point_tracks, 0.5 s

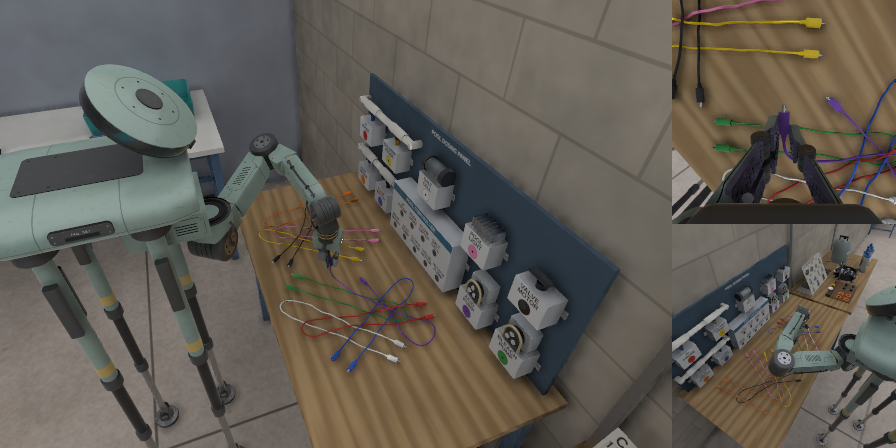R -15 119 1378, 6 64 77, 96 16 -21, 12. Base. Camera 1072, 0 -77 -63
0: (327.5, 237.2, 1.286)
1: (325.4, 259.1, 1.381)
2: (335.1, 260.9, 1.374)
base: (0.000, 0.000, 0.000)

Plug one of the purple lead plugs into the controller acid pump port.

0: (346.2, 222.0, 1.361)
1: (348.9, 244.5, 1.453)
2: (352.8, 247.6, 1.441)
